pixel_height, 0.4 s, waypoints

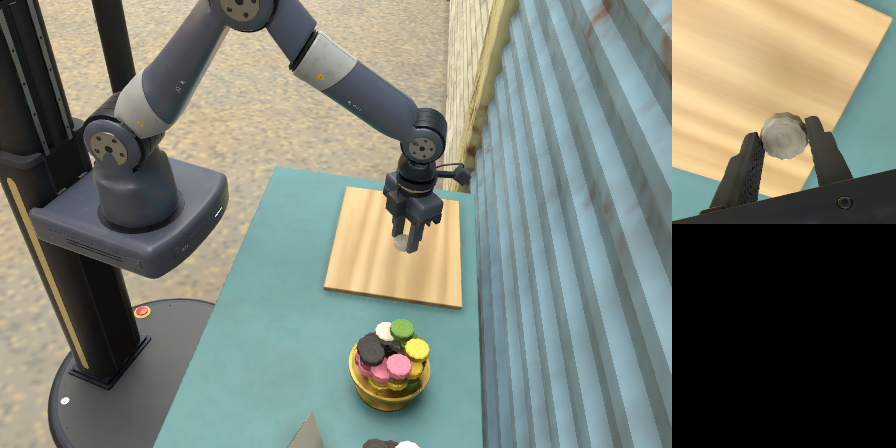R 164 692 764, 0 100 1, 49 1 -87, 36. Base. Camera 792, 3 65 75, 100 -5 0

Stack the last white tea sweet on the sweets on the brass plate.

R390279130500483500498 B500500500
